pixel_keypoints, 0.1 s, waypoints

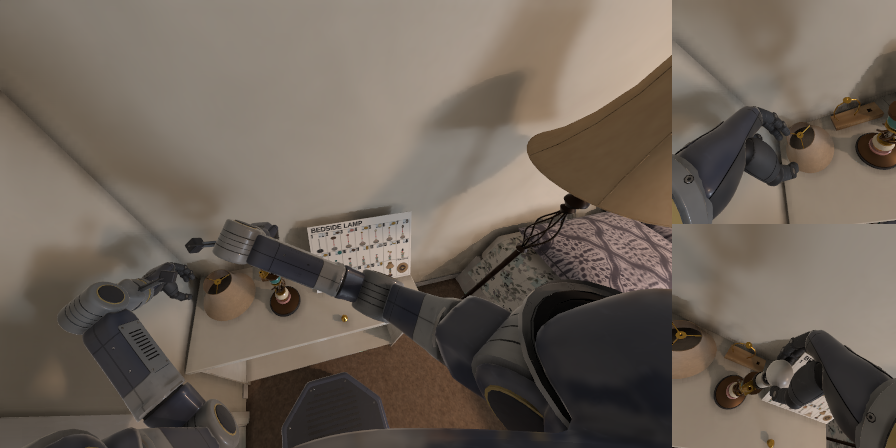R -208 79 639, -1 64 77, -11 -76 64, 38, tips 14 18 124, 24 71 125, 6 71 125, -10 43 56, -22 42 51. L -417 176 631, 19 56 81, 39 71 -58, 44, tips 15 -17 124, 24 -76 126, 6 -77 126, -10 -40 66, -21 -39 59. Base. Camera 922, 0 -64 -77

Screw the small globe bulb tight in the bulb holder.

R414500497422549507430530490t503513498i499493499m500495499r500500500l501498501 L316566502352609498352575505t499500500i500500500m500500500r500500500l500500500 B500500500
